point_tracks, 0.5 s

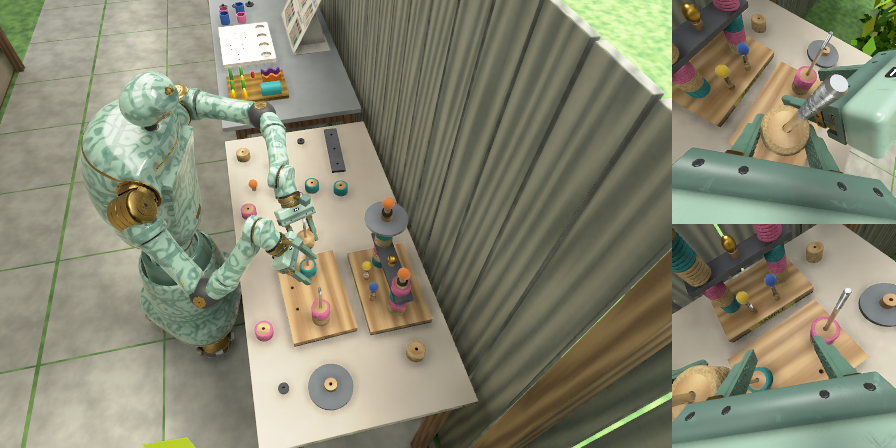R -78 133 1338, 63 54 55, -15 78 -60, 78. L -92 52 1376, 33 91 25, -86 40 -32, 53. Base. Camera 1309, 0 -62 -79
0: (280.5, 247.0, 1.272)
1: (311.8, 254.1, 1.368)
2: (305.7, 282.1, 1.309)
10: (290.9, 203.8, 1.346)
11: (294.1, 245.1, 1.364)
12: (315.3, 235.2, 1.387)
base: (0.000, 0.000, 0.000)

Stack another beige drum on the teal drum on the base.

0: (280.9, 246.5, 1.273)
1: (312.0, 254.1, 1.368)
2: (305.7, 282.0, 1.309)
10: (293.2, 224.1, 1.421)
11: (297.8, 262.2, 1.441)
12: (314.8, 253.9, 1.462)
